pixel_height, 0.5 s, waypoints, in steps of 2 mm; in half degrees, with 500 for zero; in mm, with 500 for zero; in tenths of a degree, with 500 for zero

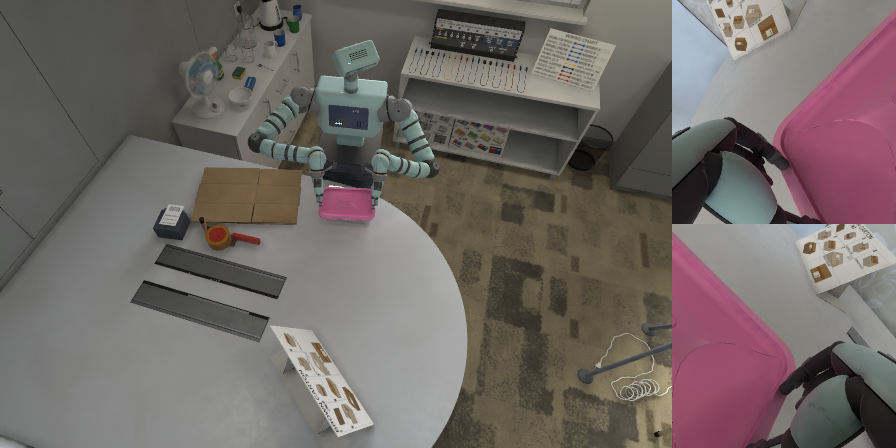R -93 1597 1250, 6 100 0, -7 1 -100, 33, tips 13 7 105, 12 69 105, 5 37 62. L 144 1597 1231, -5 100 0, 7 0 100, 33, tips 12 -7 105, 13 -69 105, 5 -37 62. Base. Camera 2758, -1 82 57, 100 2 0

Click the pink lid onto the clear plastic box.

R320199578499500501499t501501499i500501500m500500499 L372202578500500500499t500499500i500499500m500500499 B500499500
